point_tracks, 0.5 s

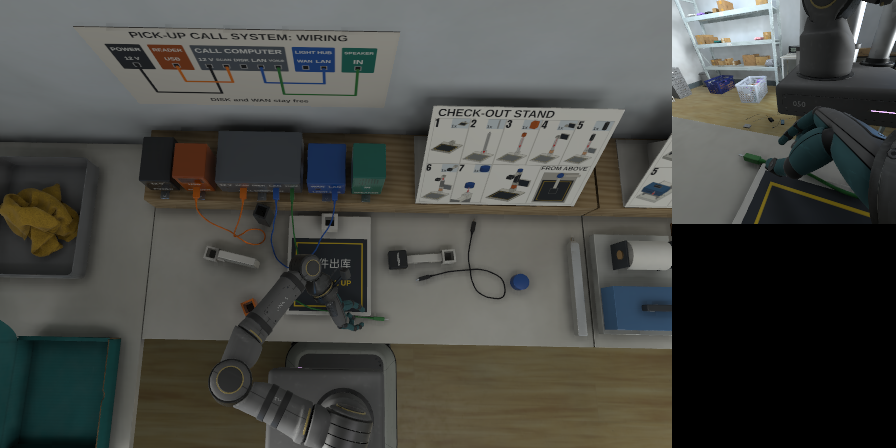R 65 244 1244, 74 20 64, -7 97 -22, 14, tips 12 20 105, 12 58 105, 6 37 62. Base. Camera 1314, 0 -22 -98
0: (325.5, 312.6, 1.167)
1: (360.3, 309.5, 1.248)
2: (359.6, 322.8, 1.240)
3: (0.012, 0.020, 0.105)
4: (0.012, 0.058, 0.105)
5: (0.006, 0.037, 0.062)
base: (0.000, 0.000, 0.000)

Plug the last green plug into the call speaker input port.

0: (334.0, 314.4, 1.179)
1: (367.3, 310.8, 1.262)
2: (366.8, 324.0, 1.254)
3: (0.012, 0.021, 0.104)
4: (0.012, 0.059, 0.105)
5: (0.005, 0.037, 0.062)
